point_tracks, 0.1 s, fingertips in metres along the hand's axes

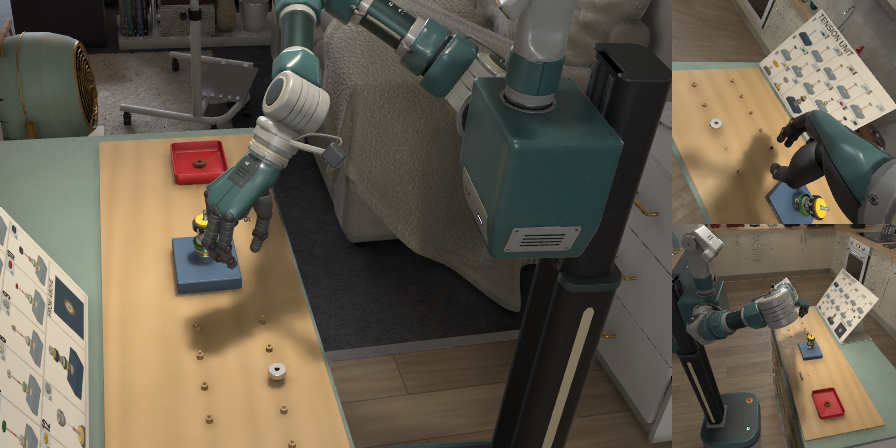R -134 38 1222, -6 81 58, -74 36 -58, 33, tips 15 23 124, 24 71 125, 6 71 125, -9 40 66, -22 40 59. Base. Camera 894, 7 -81 -58
0: (240.7, 178.5, 1.152)
1: (255.4, 242.8, 1.237)
2: (225.4, 256.9, 1.206)
3 thumb: (0.015, 0.023, 0.124)
4 index: (0.024, 0.071, 0.125)
5 middle: (0.006, 0.071, 0.125)
6 ring: (-0.009, 0.040, 0.066)
7 little: (-0.022, 0.040, 0.059)
base: (0.000, 0.000, 0.000)

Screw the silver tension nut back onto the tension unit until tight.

0: (256.0, 207.4, 1.127)
1: (269.8, 271.2, 1.212)
2: (239.4, 286.2, 1.181)
3 thumb: (0.015, 0.023, 0.125)
4 index: (0.024, 0.071, 0.126)
6 ring: (-0.010, 0.040, 0.066)
7 little: (-0.022, 0.039, 0.059)
